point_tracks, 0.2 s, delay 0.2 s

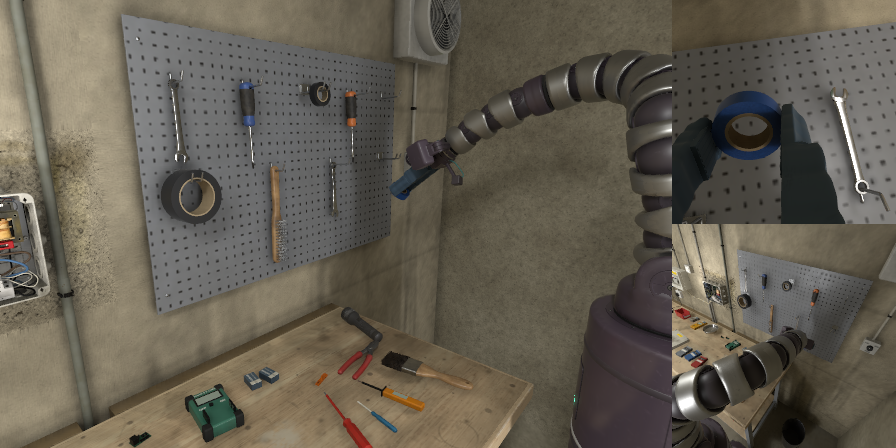R 181 -104 1215, -64 52 57, -58 16 -80, 60. Camera 595, 0 -97 -24
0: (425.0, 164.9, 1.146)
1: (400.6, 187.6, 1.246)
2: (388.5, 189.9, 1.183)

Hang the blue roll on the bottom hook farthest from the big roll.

0: (443.0, 145.7, 1.178)
1: (414.3, 163.4, 1.277)
2: (404.7, 164.5, 1.226)
